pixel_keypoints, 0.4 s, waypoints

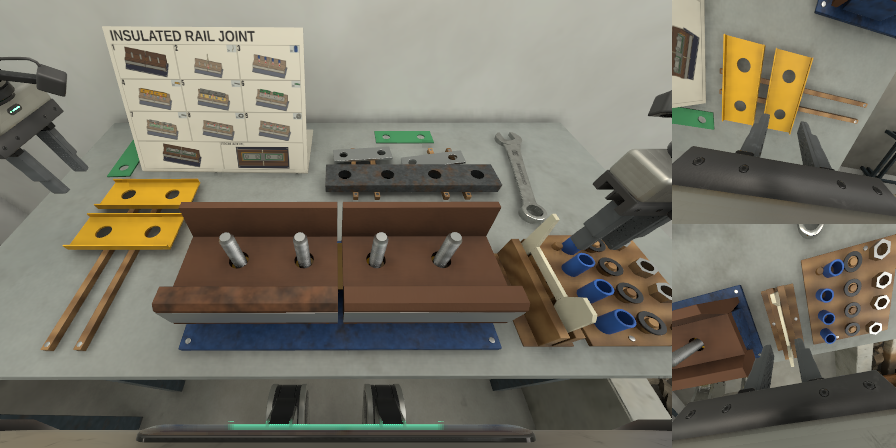R 336 18 327, 0 60 80, 100 0 0, 30. L -424 -78 405, 0 61 79, 0 79 -61, 40. Base. Head 0 53. Camera 443, 0 -61 -80

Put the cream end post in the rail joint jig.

R816465657716549614751549614 L213399698261497663279460649 B500500500
